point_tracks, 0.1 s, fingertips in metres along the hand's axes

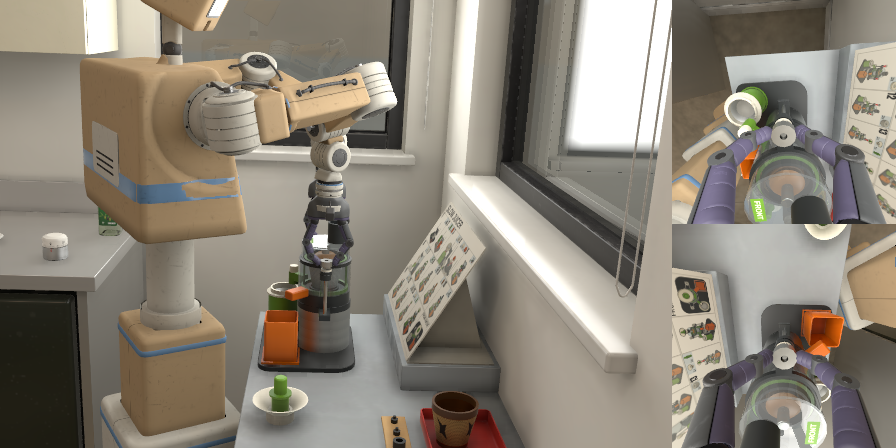R -20 79 1687, -3 97 26, -100 -3 -2, 23, tips 0 -20 145, 0 20 146. L -26 29 1879, -4 97 26, 100 3 2, 24, tips 0 20 146, 0 -21 146. Base. Camera 1525, 4 -97 -26
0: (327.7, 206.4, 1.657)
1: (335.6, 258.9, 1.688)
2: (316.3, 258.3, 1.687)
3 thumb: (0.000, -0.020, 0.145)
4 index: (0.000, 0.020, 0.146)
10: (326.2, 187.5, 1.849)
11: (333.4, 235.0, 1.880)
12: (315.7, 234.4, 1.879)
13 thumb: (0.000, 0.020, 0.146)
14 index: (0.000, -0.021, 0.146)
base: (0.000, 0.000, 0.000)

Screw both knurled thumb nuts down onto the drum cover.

0: (328.0, 206.4, 1.657)
1: (331.7, 259.8, 1.681)
2: (320.7, 257.5, 1.694)
3 thumb: (0.000, -0.015, 0.143)
4 index: (0.000, 0.012, 0.144)
10: (326.0, 187.3, 1.848)
11: (329.3, 235.5, 1.872)
12: (319.3, 233.6, 1.886)
13 thumb: (0.000, 0.017, 0.144)
14 index: (0.000, -0.015, 0.144)
